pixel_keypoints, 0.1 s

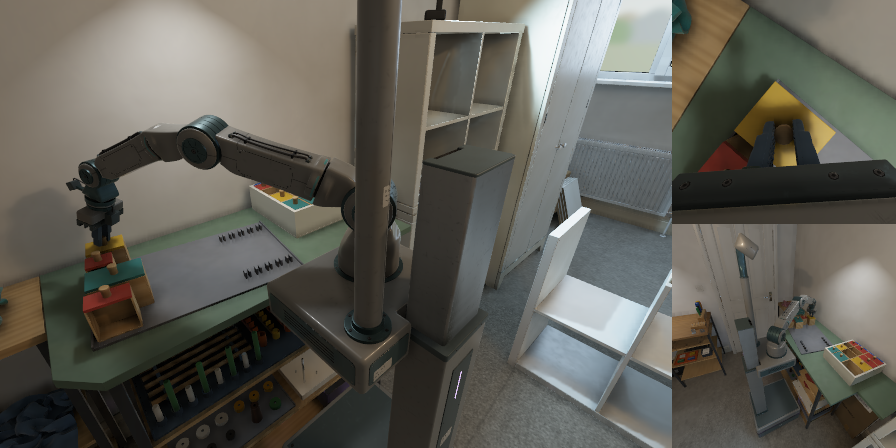R -682 44 977, -33 80 51, 20 -47 86, 20. Base. Camera 617, -2 -88 -48

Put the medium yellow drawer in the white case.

R265467496263520505268515488
